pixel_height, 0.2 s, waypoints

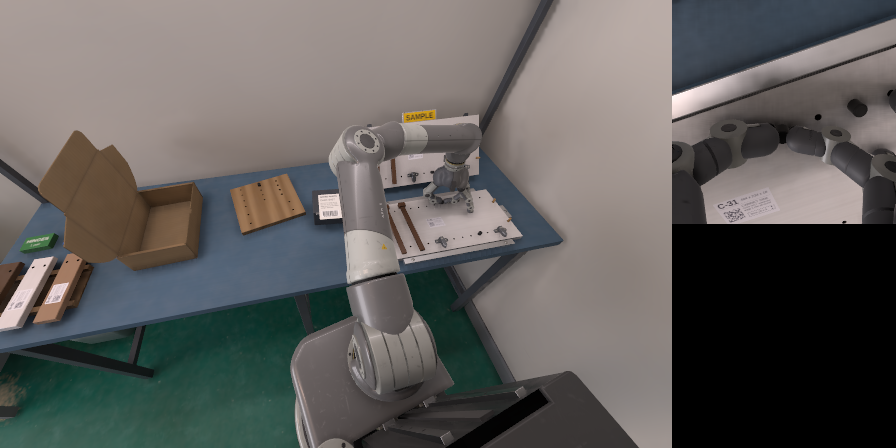R 410 719 655, 12 99 -2, 98 -12 -15, 5, tips 0 -16 157, 30 94 176, 0 12 159, -30 95 176. Base. Head -23 53. Camera 745, 0 79 61, 100 0 0

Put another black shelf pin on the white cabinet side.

R442201026500500500495t500511493i500500500m500484491r500500500 B500500500 E501500
